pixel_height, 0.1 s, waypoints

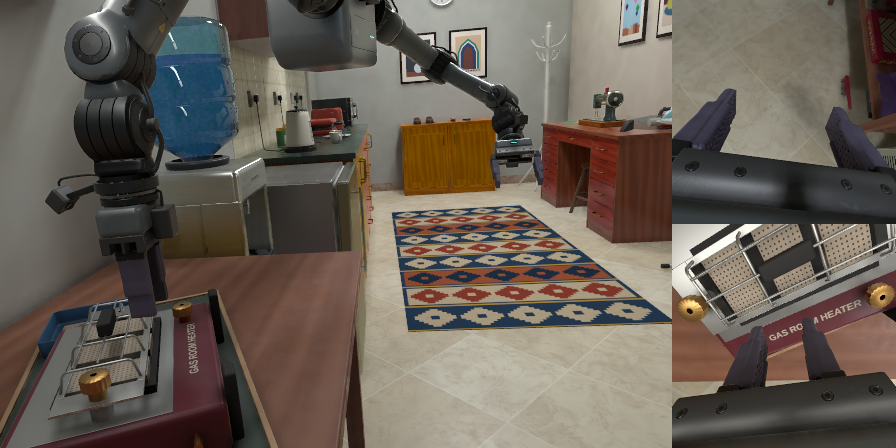R -248 220 543, 0 100 -1, -7 1 100, 38. L 460 239 1223, -10 67 -73, -99 3 16, 94. Base. Camera 378, -2 25 97, 100 8 0

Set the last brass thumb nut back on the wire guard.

R165280158500405501500 L518179140 B500500500
